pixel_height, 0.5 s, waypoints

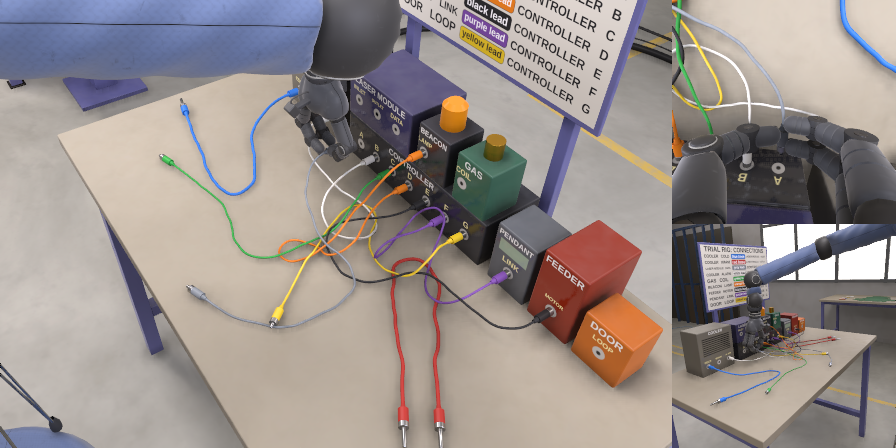R -14 811 1026, 6 100 5, -61 0 79, 4, tips 0 -16 159, 15 9 160, -15 12 161. Base. Camera 874, 0 70 71, 100 0 0

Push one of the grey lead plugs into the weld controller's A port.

R337151047501505499496t500514491i500490494m500488494 B500500500
